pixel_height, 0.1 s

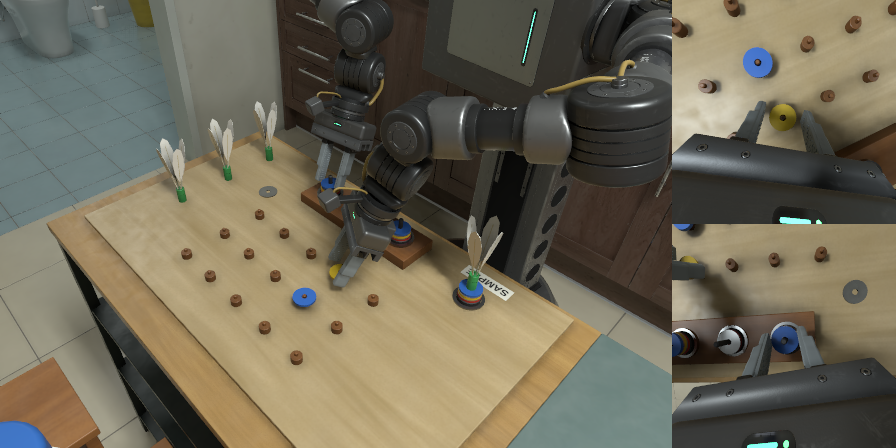R -10 578 828, -26 91 -33, -79 0 62, 36. L 5 610 619, -42 91 -5, -13 0 99, 50. Base. Camera 648, 0 64 77, 100 0 0

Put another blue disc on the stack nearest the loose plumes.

R329178069500500500514 L338266037500500500483
